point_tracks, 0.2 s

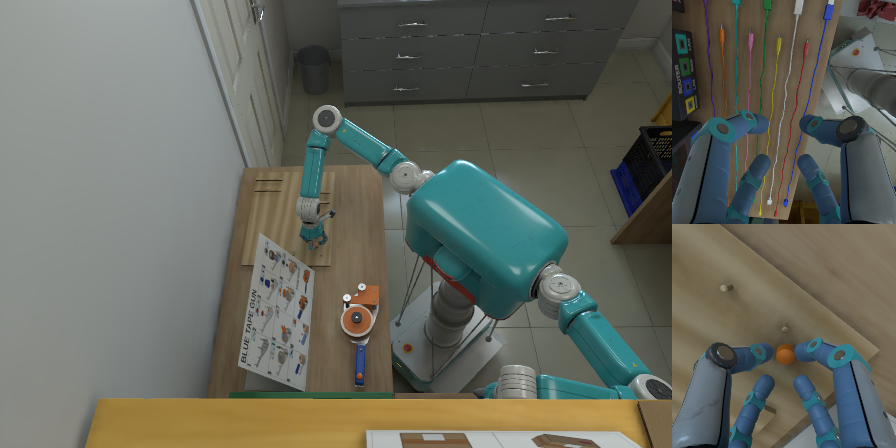R -78 64 1681, 6 55 83, -20 83 -53, 30, tips 0 -22 123, 22 0 123, 0 21 123, -21 0 123. L 378 444 1099, 5 55 83, -79 -49 37, 40, tips 0 27 123, 27 0 123, 0 -27 123, -27 0 123. Camera 1476, -5 -55 -83
0: (310.1, 222.4, 1.581)
1: (315.1, 234.7, 1.694)
2: (312.1, 246.2, 1.668)
3: (0.000, -0.022, 0.123)
4: (0.022, 0.000, 0.123)
5: (0.000, 0.021, 0.123)
6: (-0.021, 0.000, 0.123)
10: (505.5, 396.3, 0.999)
11: (481.3, 400.1, 1.110)
12: (504.3, 416.1, 1.088)
13: (0.000, 0.027, 0.123)
14: (0.027, 0.000, 0.123)
15: (0.000, -0.027, 0.123)
16: (-0.027, 0.000, 0.123)

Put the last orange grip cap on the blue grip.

0: (310.2, 222.6, 1.581)
1: (315.2, 234.8, 1.695)
2: (312.1, 246.5, 1.668)
3: (0.000, -0.023, 0.124)
4: (0.023, 0.000, 0.123)
5: (0.000, 0.022, 0.123)
6: (-0.022, 0.000, 0.123)
10: (505.6, 396.3, 0.999)
11: (481.4, 400.1, 1.110)
12: (504.4, 416.1, 1.088)
15: (0.000, -0.026, 0.123)
16: (-0.026, 0.000, 0.123)
